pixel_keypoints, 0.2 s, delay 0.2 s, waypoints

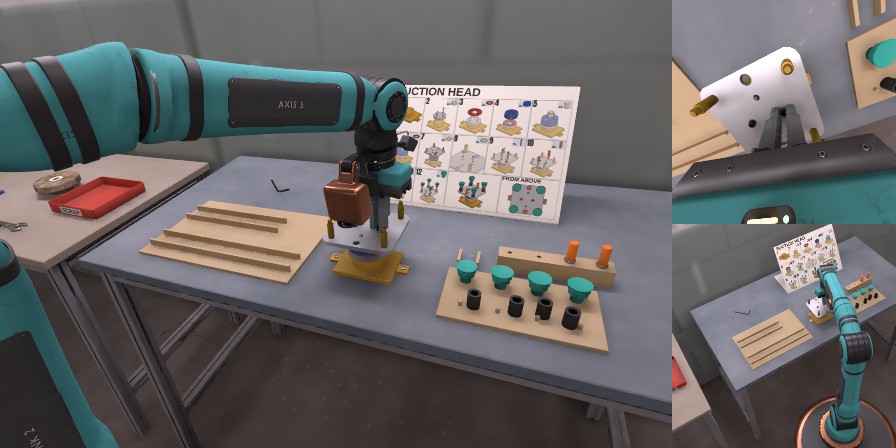R 81 -2 762, 8 86 51, 82 24 -53, 9. Camera 1315, -8 -86 -51

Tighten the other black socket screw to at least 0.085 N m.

R540408499532495497551498502
